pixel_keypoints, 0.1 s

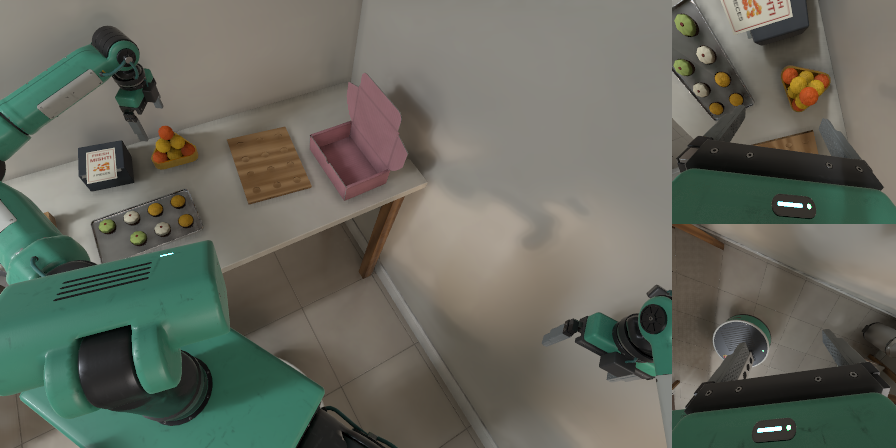R 445 242 673, -9 51 86, 86 47 -19, 110. L -490 -276 982, -7 49 87, 9 -86 50, 110. Base. Camera 1785, 9 -51 -86

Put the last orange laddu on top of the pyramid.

R793673500708668500778726500 L294295475321325479304380476 B500500500
